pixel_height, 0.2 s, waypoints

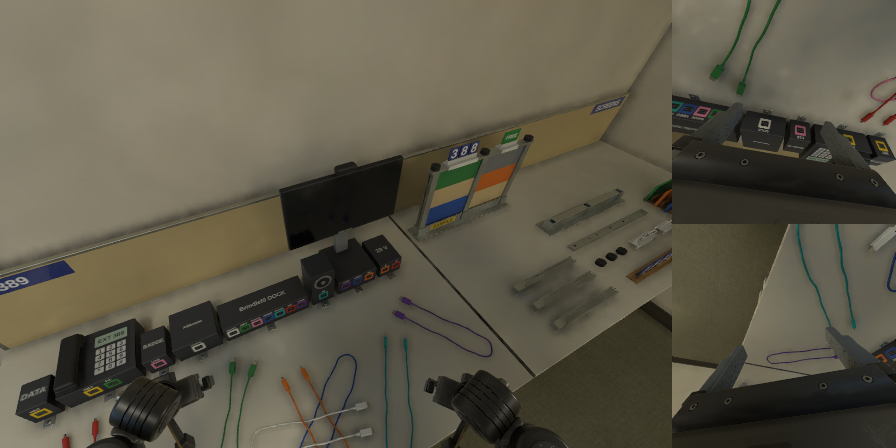R 252 710 207, 14 94 31, -91 0 41, 110. L -334 731 224, -19 91 37, -90 0 -44, 110. Base. Head -1 44. Camera 850, 0 69 72, 100 0 0

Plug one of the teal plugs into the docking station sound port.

R457400141500500500500 L180394120500500500500 B505500502
